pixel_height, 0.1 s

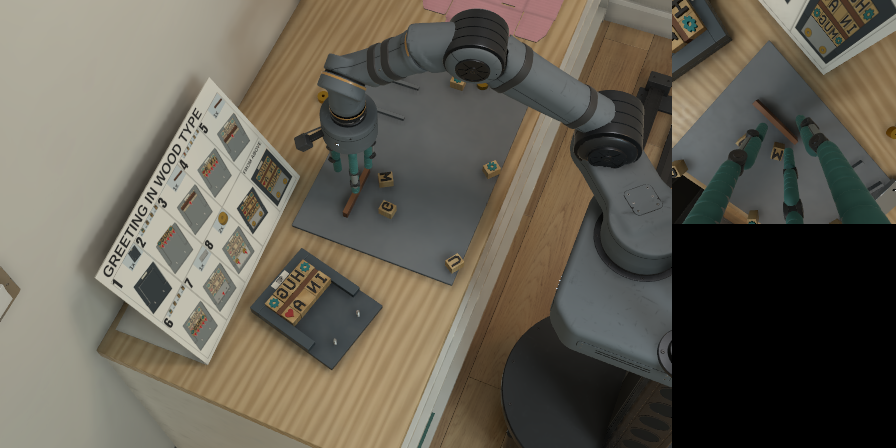R -66 1574 943, 0 100 0, -91 0 42, 52. Base. Camera 1644, -6 88 47, 100 6 0

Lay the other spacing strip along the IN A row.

R354174064500499500484 B500500500
